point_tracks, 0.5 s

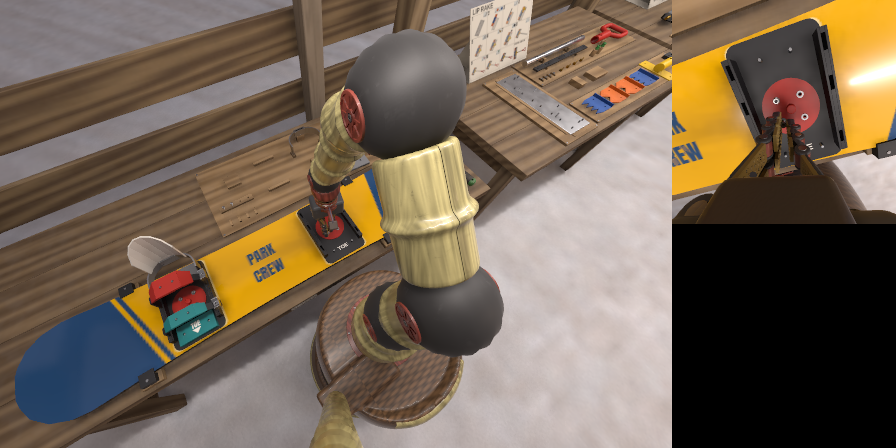R -28 14 902, 0 47 88, 96 -25 14, 7. Base. Camera 867, 0 -48 -88
0: (325.7, 208.7, 0.796)
1: (322.9, 228.3, 0.900)
2: (330.6, 226.2, 0.903)
base: (0.000, 0.000, 0.000)

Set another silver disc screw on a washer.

0: (325.6, 209.2, 0.800)
1: (323.8, 228.3, 0.904)
2: (329.5, 226.8, 0.907)
